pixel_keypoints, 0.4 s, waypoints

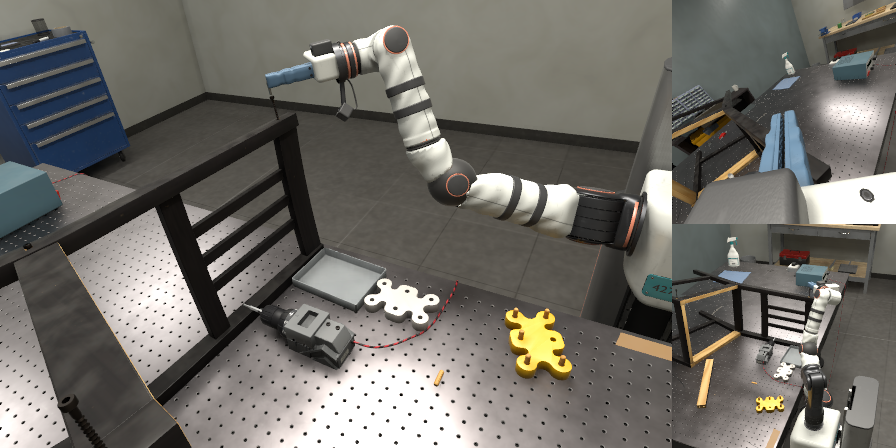R -112 -258 796, -96 28 -8, -20 -43 88, 3. Camera 627, -10 -82 -56

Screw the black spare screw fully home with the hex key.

R500260504437286507436283501
